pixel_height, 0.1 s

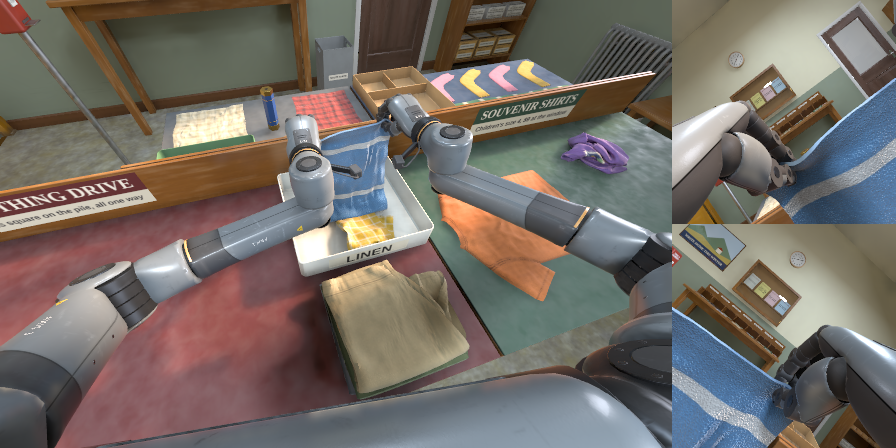R 122 378 605, -24 71 66, -30 -70 64, 0, tips 17 42 121, 24 56 124, 6 55 124, -13 51 121. L -71 387 544, -14 72 68, 18 69 -70, 0, tips 15 -39 124, 24 -51 125, 6 -52 126, -13 -48 121. Base. Head -8 53. Camera 675, 0 80 60, 100 0 0

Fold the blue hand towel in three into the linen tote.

R381123286498500499500t504523488i499485494m500491496r500500500 L305140277498500499500t507464482i498521490m500512494r500500500 B500500500 E499500
